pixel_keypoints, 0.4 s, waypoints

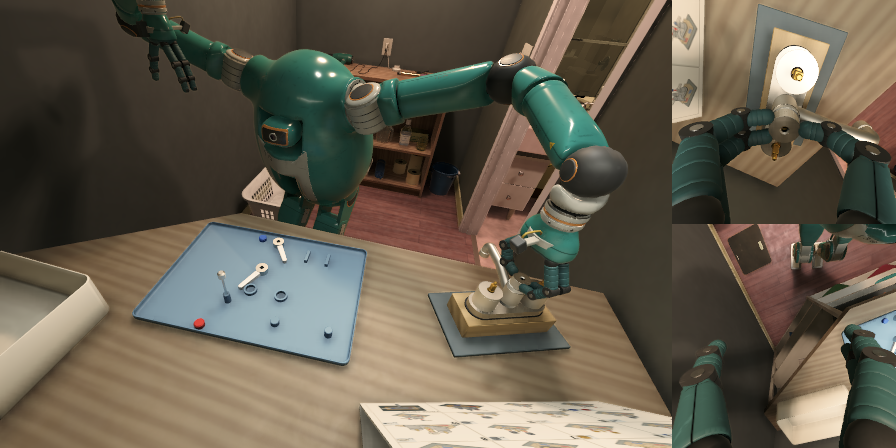R -441 -387 806, -6 78 62, 83 38 -40, 126, tips 0 -75 146, 12 74 147, -12 74 147. L 346 111 567, -6 78 62, -30 -60 74, 23, tips 0 22 129, 12 -17 131, -12 -19 131. Base. Camera 545, 7 -78 -63

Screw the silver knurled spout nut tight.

R322205500 L712514502670573504692600502t500502500i500498500m500498500 B500500500
